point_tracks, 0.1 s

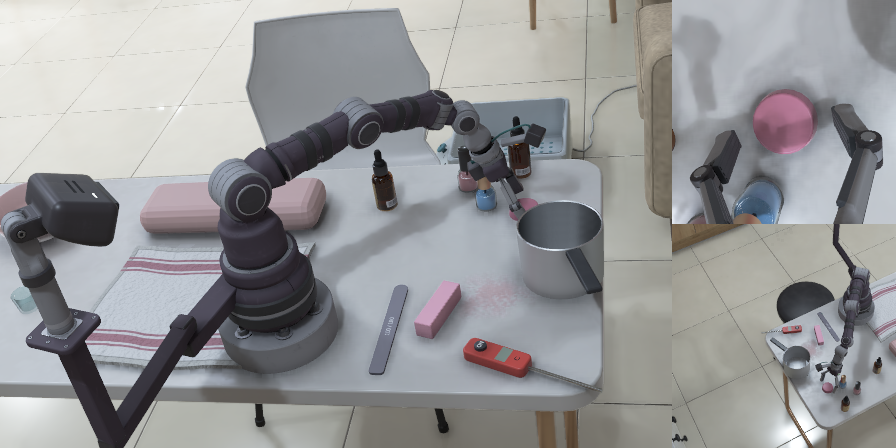R 292 -34 1540, 55 65 53, 0 63 -77, 68. Camera 908, -19 -81 -56
0: (484.0, 149.2, 1.477)
1: (515.6, 184.7, 1.574)
2: (523.5, 219.0, 1.506)

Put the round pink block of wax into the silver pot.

0: (484.0, 149.3, 1.477)
1: (517.2, 191.6, 1.560)
2: (521.9, 211.8, 1.520)
